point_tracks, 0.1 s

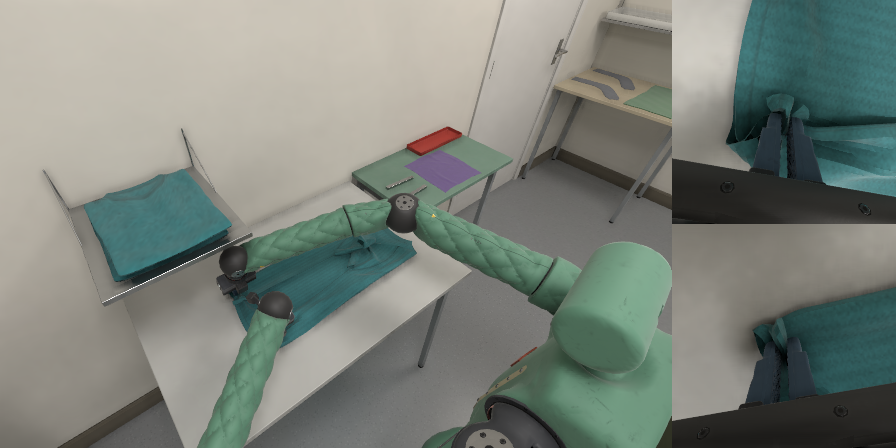R -323 219 1205, -19 54 82, 80 -40 45, 9. L -192 325 1088, -19 54 82, 79 -41 45, 8. Base. Camera 990, 0 -74 -67
0: (235.3, 273.9, 1.107)
1: (232.6, 291.7, 1.198)
2: (240.7, 287.5, 1.211)
10: (272.5, 319.2, 0.989)
11: (274.6, 329.8, 1.094)
12: (266.4, 334.9, 1.081)
base: (0.000, 0.000, 0.000)

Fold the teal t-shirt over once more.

0: (235.5, 274.4, 1.109)
1: (233.2, 292.0, 1.201)
2: (240.7, 288.0, 1.213)
10: (272.7, 319.8, 0.992)
11: (274.6, 330.5, 1.097)
12: (266.9, 335.3, 1.085)
